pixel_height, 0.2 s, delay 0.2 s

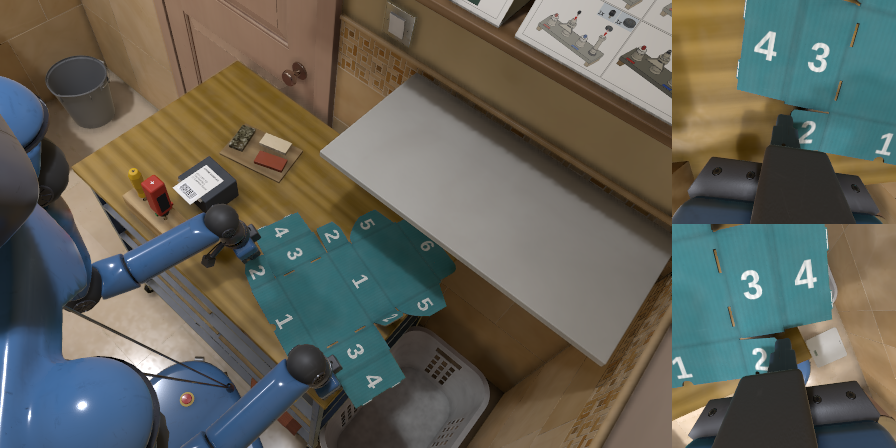R 62 1198 321, 24 96 13, 53 -2 -85, 0. L -138 1198 642, 22 96 16, 53 2 -85, 0. Base. Camera 1241, 6 85 53, 100 -7 0

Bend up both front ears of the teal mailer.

R321363068502500502501 L257258069497500499501 B500500500
